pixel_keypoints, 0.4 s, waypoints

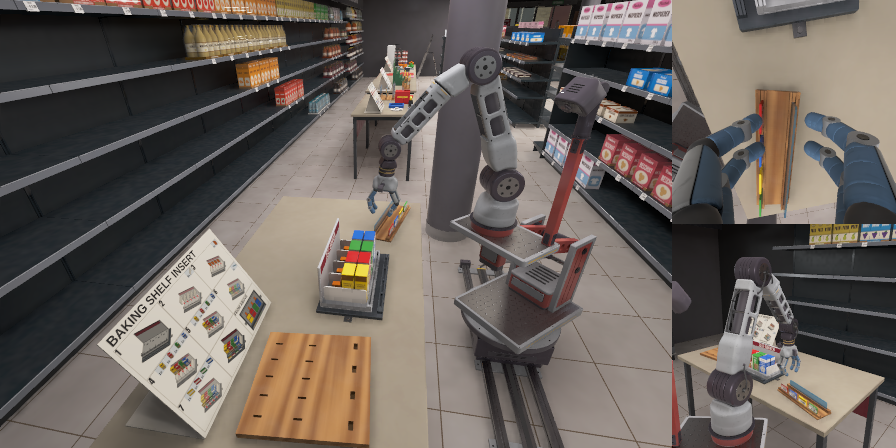R 183 -56 1363, -3 87 50, -94 -19 27, 47, tips 18 -31 147, 18 31 146, -18 31 146, -18 -31 146. Base. Camera 747, -4 -87 -49

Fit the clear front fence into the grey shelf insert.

R550431591557472583540468590t500500500i500500500m500500500r500499500 B500500500
